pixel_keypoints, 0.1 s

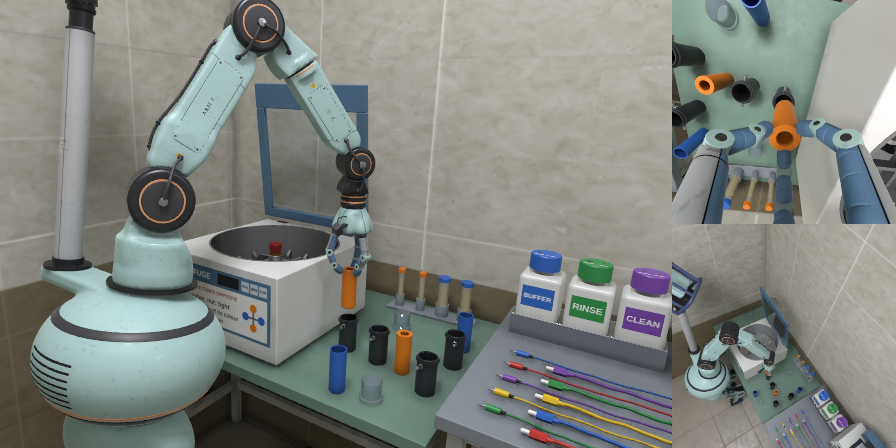R 34 104 1140, -3 97 24, -59 -22 78, 30, tips 0 -22 147, 21 12 146, -19 11 147. Base. Camera 1296, 4 -97 -24

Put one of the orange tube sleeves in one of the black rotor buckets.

R516501503518576508509570498t500511496i486493494m514492493
